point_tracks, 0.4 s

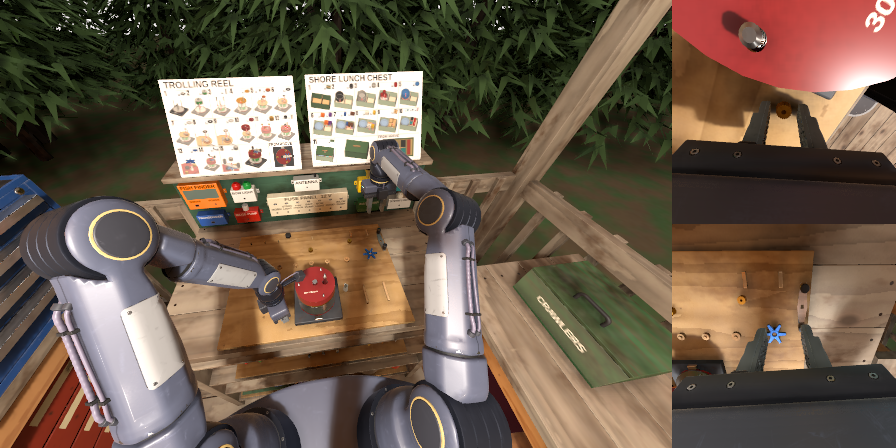R 145 -56 824, 1 71 70, 98 -16 15, 38. L -166 281 703, 6 69 72, 46 62 -63, 31. Base. Camera 723, 0 -71 -70
0: (378.6, 180.1, 0.740)
1: (366.7, 209.0, 0.819)
2: (381.8, 206.6, 0.828)
10: (272.2, 295.0, 0.617)
11: (284.9, 319.7, 0.687)
12: (279.8, 305.4, 0.720)
base: (0.000, 0.000, 0.000)

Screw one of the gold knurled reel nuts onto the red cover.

10: (272.3, 295.4, 0.618)
11: (283.4, 315.5, 0.699)
12: (281.4, 309.9, 0.711)
